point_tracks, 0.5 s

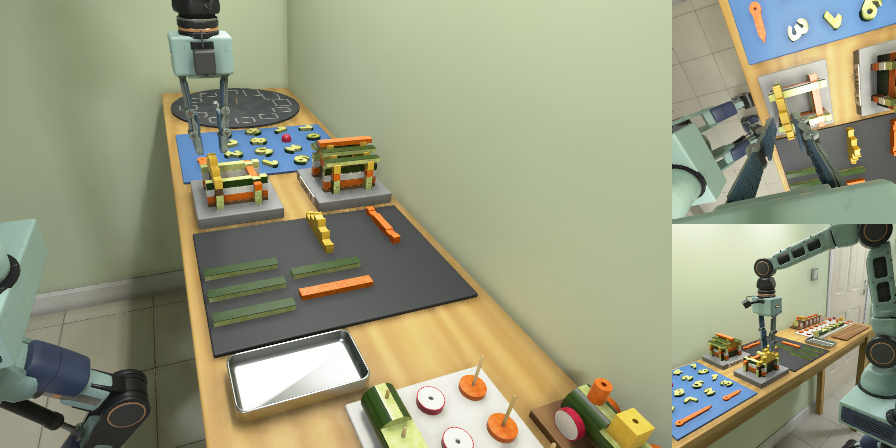R -229 -152 808, -5 85 52, 93 -15 33, 30. Base. Camera 448, 5 -85 -53
0: (202.3, 72.1, 0.745)
1: (195.4, 141.0, 0.800)
2: (223.3, 138.6, 0.816)
base: (0.000, 0.000, 0.000)

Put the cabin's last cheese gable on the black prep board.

0: (204.4, 80.3, 0.752)
1: (197.2, 148.0, 0.807)
2: (224.9, 145.5, 0.824)
